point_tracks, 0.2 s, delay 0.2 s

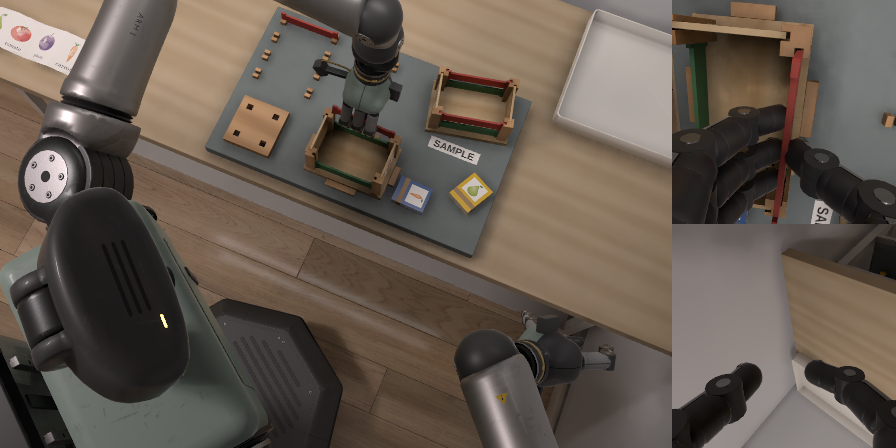R 368 179 989, 76 -2 65, -64 -14 75, 27, tips 0 -23 145, 23 102 129, 0 21 146, -23 102 129. L 49 -188 1219, -6 38 92, 38 -85 37, 0, tips 0 9 144, 23 -6 146, 0 -7 146, -23 -8 146. Base. Camera 1235, 0 -29 -96
0: (541.0, 357.8, 0.911)
1: (602.8, 350.2, 0.971)
2: (573.2, 341.4, 1.006)
3: (0.000, -0.023, 0.145)
4: (0.023, 0.102, 0.129)
5: (0.000, 0.021, 0.146)
6: (-0.023, 0.102, 0.129)
10: (369.0, 79.9, 1.108)
11: (364.1, 113.6, 1.222)
12: (360.1, 122.5, 1.215)
13: (0.000, 0.009, 0.144)
14: (0.023, -0.006, 0.146)
15: (0.000, -0.007, 0.146)
16: (-0.023, -0.008, 0.146)
base: (0.000, 0.000, 0.000)

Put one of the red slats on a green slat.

0: (540.9, 357.8, 0.911)
1: (602.8, 350.2, 0.971)
2: (573.2, 341.4, 1.006)
10: (367.8, 87.0, 1.132)
11: (363.3, 119.6, 1.246)
12: (359.3, 128.3, 1.239)
13: (0.000, 0.006, 0.143)
14: (0.023, -0.004, 0.146)
15: (0.000, -0.005, 0.146)
16: (-0.023, -0.006, 0.146)
